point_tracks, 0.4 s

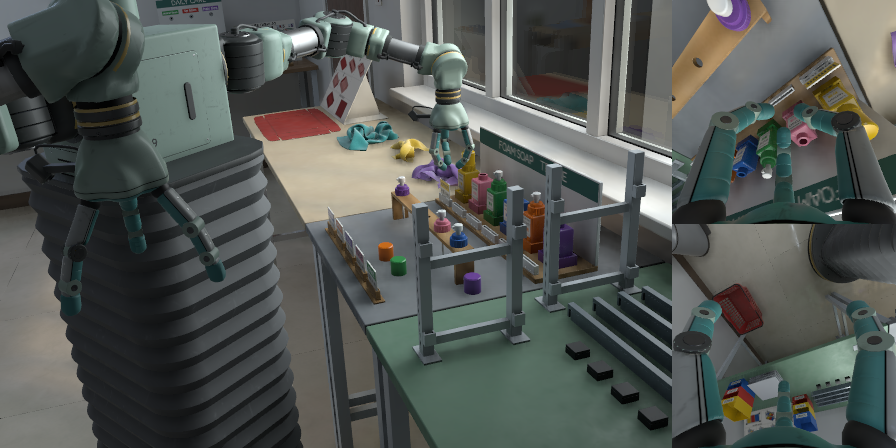R -204 48 701, 9 92 37, 65 -34 68, 142, tips 0 -82 147, 71 41 147, -71 41 147. L 279 -150 1622, 9 92 37, -9 -37 93, 27, tips 0 22 147, 19 -11 147, -18 -11 146. Base. Camera 620, -9 -92 -37
0: (117.2, 159.7, 0.656)
1: (70.9, 300.7, 0.645)
2: (201.7, 241.2, 0.756)
3: (0.000, -0.082, 0.147)
4: (0.071, 0.041, 0.147)
5: (-0.071, 0.041, 0.147)
10: (447.6, 113.2, 1.578)
11: (446.7, 158.9, 1.644)
12: (451.4, 164.2, 1.601)
13: (0.000, 0.022, 0.147)
14: (0.019, -0.011, 0.147)
15: (-0.018, -0.011, 0.146)
base: (0.000, 0.000, 0.000)

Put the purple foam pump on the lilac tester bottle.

0: (117.5, 160.3, 0.656)
1: (71.2, 301.4, 0.645)
2: (202.0, 241.6, 0.756)
10: (404.7, 116.3, 1.576)
11: (405.8, 161.8, 1.643)
12: (409.0, 167.4, 1.599)
15: (-0.018, -0.011, 0.147)
